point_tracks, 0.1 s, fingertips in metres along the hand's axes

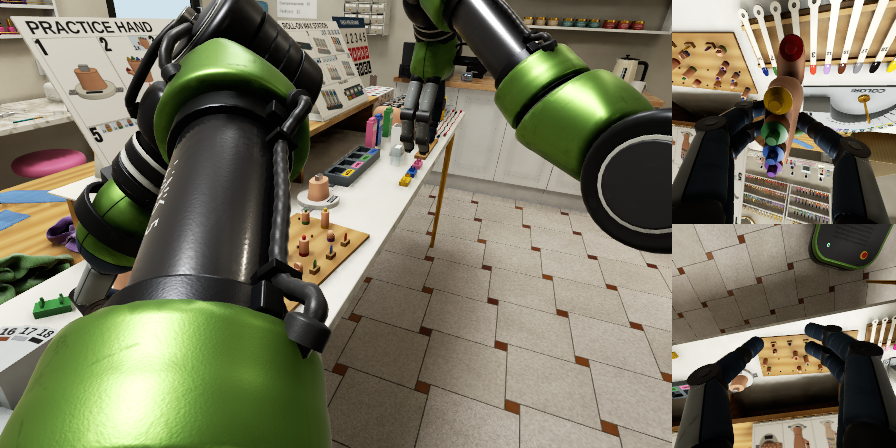R 135 -132 611, -3 89 46, -48 39 -79, 45, tips 0 -31 146, 12 31 147, -12 31 147. L -181 58 379, -36 54 76, -62 47 -62, 24, tips 0 20 145, 12 -22 146, -12 -21 146. Base. Camera 433, 4 -89 -46
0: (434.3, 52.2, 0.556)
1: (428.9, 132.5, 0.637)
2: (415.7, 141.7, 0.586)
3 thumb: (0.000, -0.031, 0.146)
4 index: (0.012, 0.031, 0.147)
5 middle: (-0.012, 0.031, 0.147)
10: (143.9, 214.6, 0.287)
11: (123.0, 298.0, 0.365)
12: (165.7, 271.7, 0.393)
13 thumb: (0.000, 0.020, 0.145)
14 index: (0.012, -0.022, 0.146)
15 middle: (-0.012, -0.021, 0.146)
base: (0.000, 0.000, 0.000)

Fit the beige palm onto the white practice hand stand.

0: (434.3, 52.2, 0.556)
1: (428.9, 132.5, 0.636)
2: (415.8, 141.7, 0.586)
4 index: (0.012, 0.030, 0.147)
5 middle: (-0.012, 0.030, 0.147)
10: (167.7, 186.2, 0.313)
11: (154.6, 277.0, 0.389)
12: (184.0, 266.7, 0.406)
13 thumb: (0.000, -0.006, 0.132)
14 index: (0.012, 0.003, 0.135)
15 middle: (-0.012, 0.003, 0.136)
